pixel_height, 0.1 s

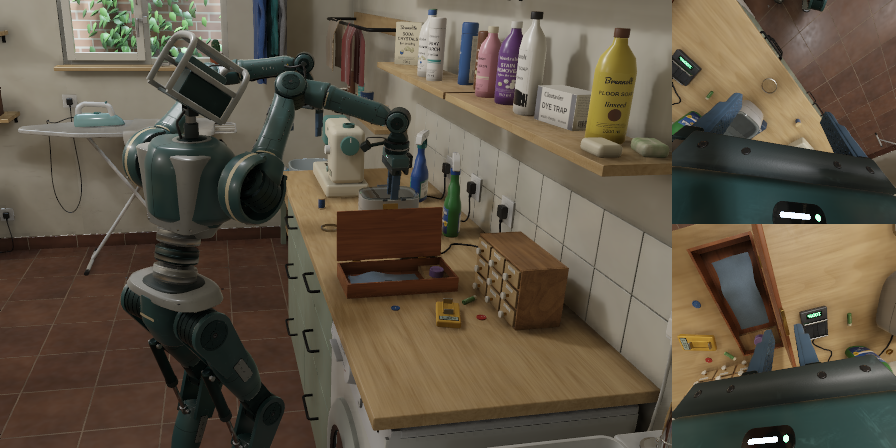R 170 535 1729, -2 100 9, -18 -9 98, 28. L -93 424 2028, 0 100 0, -76 0 65, 110. Base. Camera 774, 1 34 94, 100 -2 0

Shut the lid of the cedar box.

R390195226500500500500 L303129350 B500500500
